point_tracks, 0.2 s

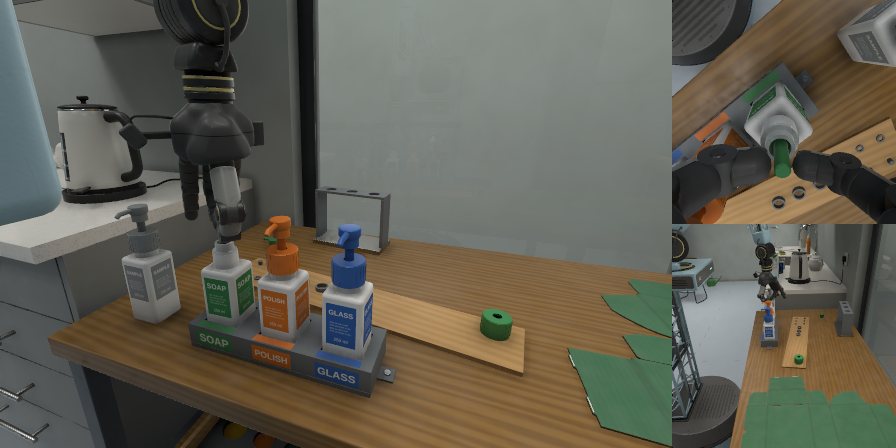R -162 11 478, -3 93 36, -48 -33 81, 15, tips 0 -22 157, 30 107 171, 0 17 160, -30 102 174. Base. Camera 339, 0 -95 -32
0: (213.9, 145.8, 0.435)
1: (224.7, 235.0, 0.464)
2: (219.8, 226.5, 0.493)
3: (0.000, -0.022, 0.157)
4: (0.030, 0.107, 0.171)
5: (0.000, 0.017, 0.160)
6: (-0.030, 0.102, 0.174)
base: (0.000, 0.000, 0.000)

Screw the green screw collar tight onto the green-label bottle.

0: (211.9, 131.7, 0.428)
1: (223.8, 224.4, 0.453)
2: (217.4, 214.0, 0.490)
3: (0.000, -0.026, 0.157)
4: (0.030, 0.120, 0.161)
5: (0.000, 0.023, 0.160)
6: (-0.030, 0.113, 0.167)
